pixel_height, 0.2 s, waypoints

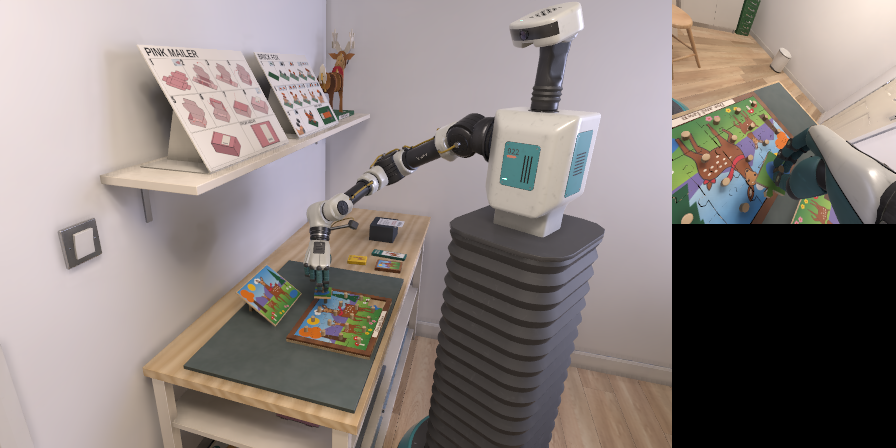R -31 627 1114, 0 100 1, -4 1 -100, 4, tips 15 38 124, 24 57 126, 6 57 125, -10 42 59, -22 40 53. Base. Camera 742, 0 36 93, 100 -1 0

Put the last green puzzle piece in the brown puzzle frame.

R336286115500452499496t501507498i499498499m500497499r500501500l501500501 B500500500
